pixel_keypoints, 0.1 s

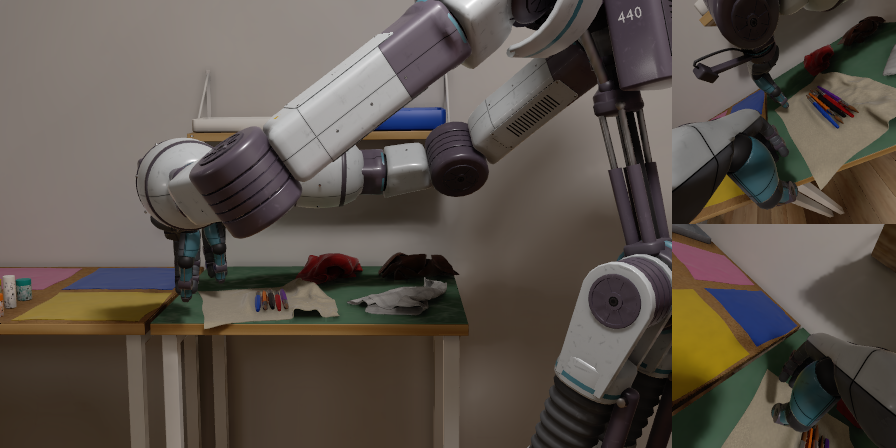R -249 99 2058, 2 99 16, -26 -15 95, 38, tips 21 29 153, 30 87 155, 6 87 155. L -280 119 1838, 1 99 15, 9 15 -99, 45, tips 22 -26 153, 30 -90 155, 6 -91 155. Base. Camera 1202, -1 -99 -14

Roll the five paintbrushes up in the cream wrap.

R371496502376584500372576502t500500500i500500500m500500500 L349498500350597500353587500t500500500i500500500m500500500 B500500500
